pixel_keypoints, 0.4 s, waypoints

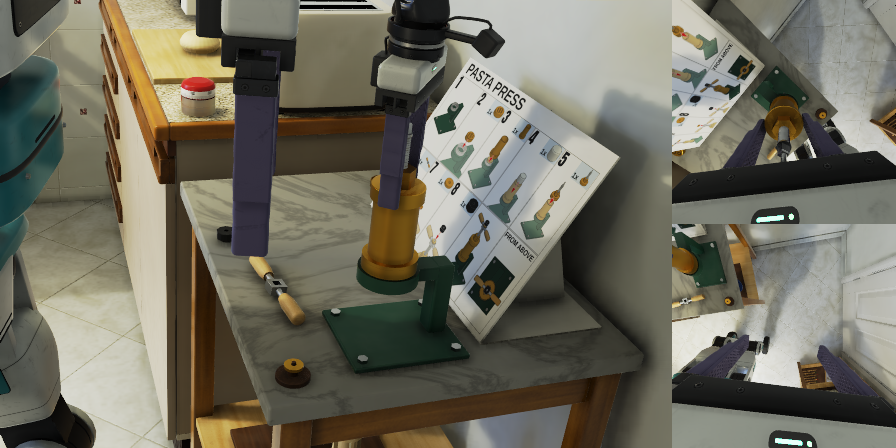R -61 -22 661, -8 89 46, 3 46 -89, 128. L 76 -47 1060, -8 89 46, -35 41 -85, 68. Base. Camera 658, 8 -89 -45

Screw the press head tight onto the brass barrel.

R426223499 L573300499536459500585424499 B500500500
